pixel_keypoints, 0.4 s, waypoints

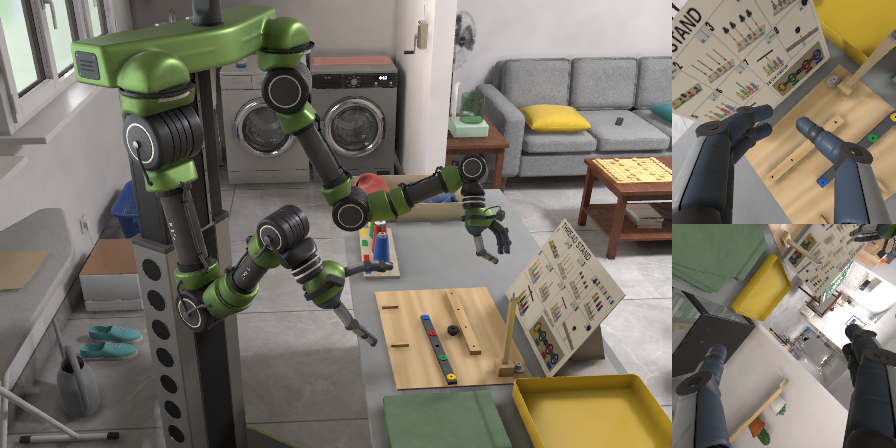R 79 151 1263, 84 34 41, 19 -91 37, 126, tips 0 -75 146, 12 74 147, -12 74 147. L 436 79 1755, 53 81 26, -65 58 -49, 25, tips 0 22 145, 12 -20 146, -12 -20 147. Base. Camera 1932, 0 -89 -45

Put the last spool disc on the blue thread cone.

R487586500i500500500m500500500 L676491449677559454681550459t500500500i500500500m500499500 B500500500
